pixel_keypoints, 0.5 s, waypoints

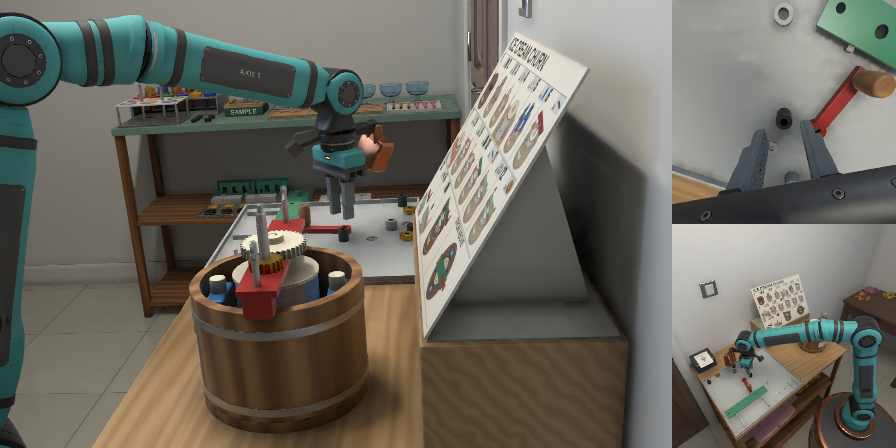R 11 -26 1381, 6 95 32, -55 -23 80, 34. Camera 1284, -7 -95 -32

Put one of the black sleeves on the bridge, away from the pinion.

R503420510515514510499504510
